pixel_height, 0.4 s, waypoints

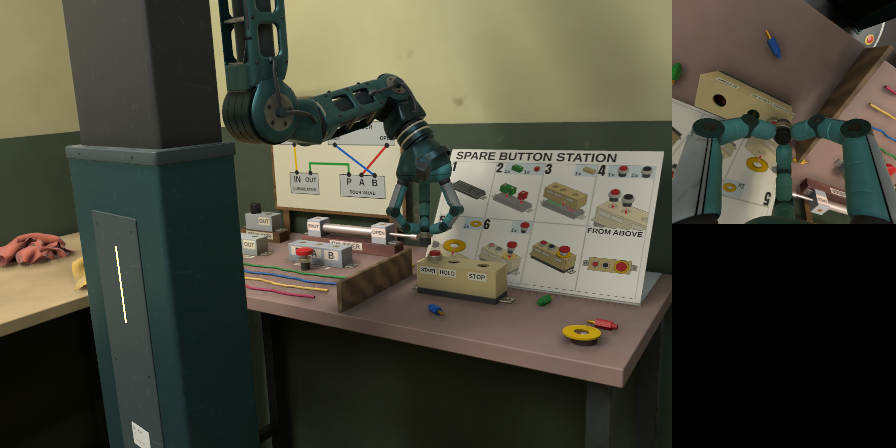R 139 256 1078, -1 100 0, -79 -1 62, 20, tips 0 -19 136, 15 9 136, -16 9 136. Base. Camera 366, -1 21 98, 100 6 0

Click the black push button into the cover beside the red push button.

R452247082500503499485t500512492i487491490m514490489
